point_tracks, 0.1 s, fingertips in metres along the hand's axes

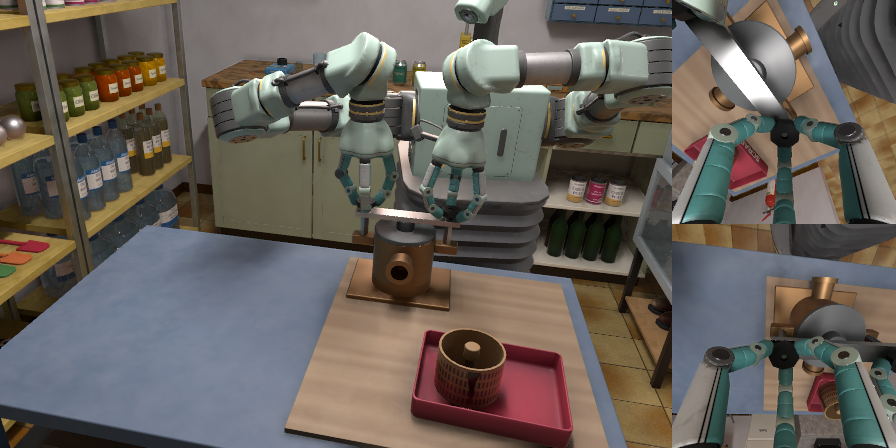R 53 -41 969, 1 90 44, 80 25 -54, 26, tips 0 -21 145, 19 10 145, -16 12 145. L 197 -24 947, -6 89 45, 26 -42 87, 26, tips 0 21 145, 17 -10 145, -19 -10 145. Base. Camera 1446, 3 -90 -44
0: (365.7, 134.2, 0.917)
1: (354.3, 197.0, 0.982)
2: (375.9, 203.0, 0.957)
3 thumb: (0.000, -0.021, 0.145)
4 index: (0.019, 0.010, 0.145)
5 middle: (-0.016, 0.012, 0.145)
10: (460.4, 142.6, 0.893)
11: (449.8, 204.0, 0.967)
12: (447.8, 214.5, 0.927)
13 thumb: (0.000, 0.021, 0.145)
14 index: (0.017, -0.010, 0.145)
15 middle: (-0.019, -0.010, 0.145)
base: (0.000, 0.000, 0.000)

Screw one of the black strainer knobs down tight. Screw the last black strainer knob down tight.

0: (365.1, 133.3, 0.915)
1: (360.3, 196.2, 0.981)
2: (369.2, 202.3, 0.956)
3 thumb: (0.000, 0.007, 0.128)
4 index: (-0.012, -0.011, 0.120)
5 middle: (0.012, -0.011, 0.121)
10: (461.3, 141.6, 0.892)
11: (454.1, 205.8, 0.956)
12: (444.8, 210.9, 0.934)
13 thumb: (0.000, -0.006, 0.129)
14 index: (-0.016, 0.007, 0.120)
15 middle: (0.015, 0.009, 0.119)
